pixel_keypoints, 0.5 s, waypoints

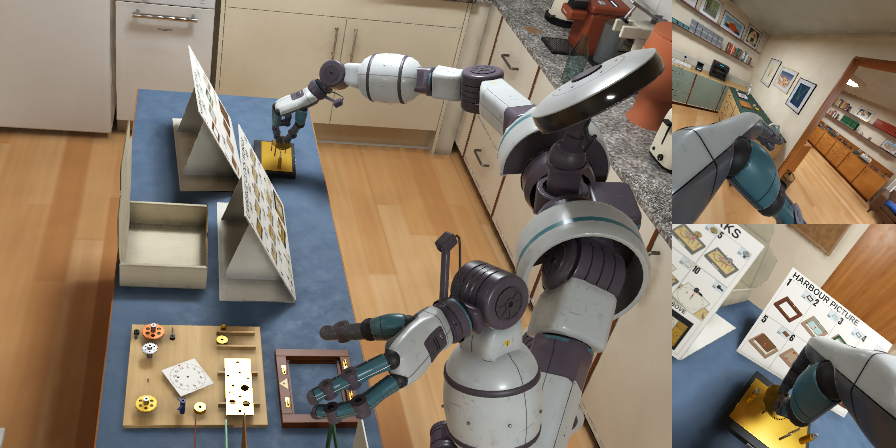R -161 -265 2530, -24 78 58, -96 -9 -28, 0, tips 22 45 153, 25 71 155, 9 55 79. L -12 186 1095, -95 22 20, 7 -48 87, 119, tips 21 14 152, 30 -130 154, 6 -130 154. Base. Camera 1396, 15 -80 -58

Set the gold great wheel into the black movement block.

R455324503451375503442374502t502511496i502489496m500500500 L578682500 B500500500
